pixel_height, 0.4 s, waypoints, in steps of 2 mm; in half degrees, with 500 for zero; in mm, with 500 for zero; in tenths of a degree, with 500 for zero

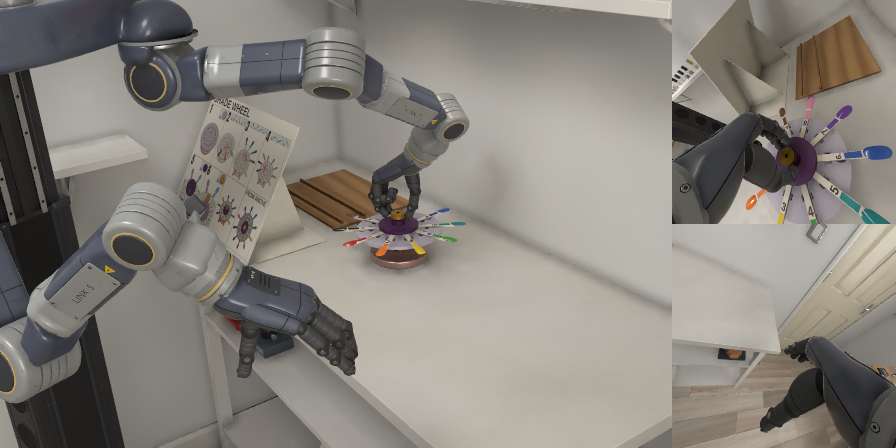R -81 487 724, 8 99 10, 100 -9 4, 96, tips 15 -12 123, 21 106 124, 4 106 125, -13 107 122, -28 104 102. L 82 597 1388, 0 100 0, 84 0 -54, 33, tips 15 -23 124, 24 -71 126, 6 -70 125, -10 -40 66, -22 -39 60. Base. Camera 1496, -3 41 91, 100 7 0

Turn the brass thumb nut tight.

R294359505500500500500 L397210450500500500487t500493501i500510500m500508501r500500500l500500500 B500500500
